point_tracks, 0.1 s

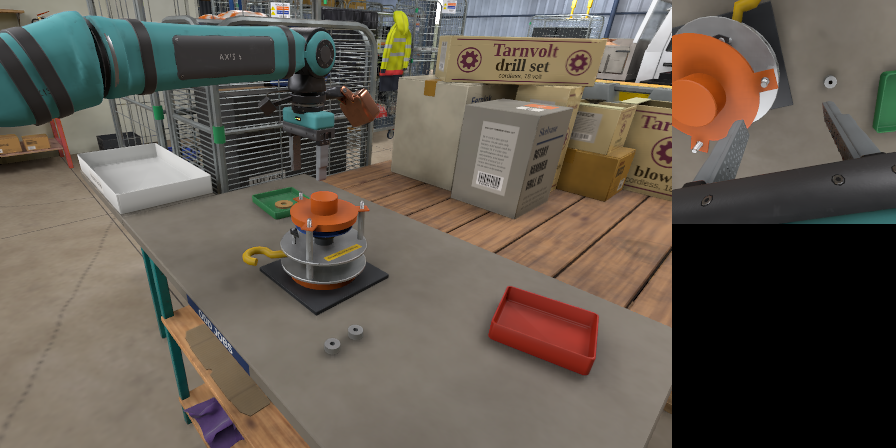R -58 -115 813, -3 90 43, -66 -34 67, 75. Base. Camera 454, 2 -90 -43
0: (306.8, 109.4, 0.761)
1: (321.8, 174.0, 0.782)
2: (293.7, 162.8, 0.845)
base: (0.000, 0.000, 0.000)

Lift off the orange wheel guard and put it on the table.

0: (315.7, 105.8, 0.712)
1: (331.6, 174.8, 0.732)
2: (301.0, 163.0, 0.796)
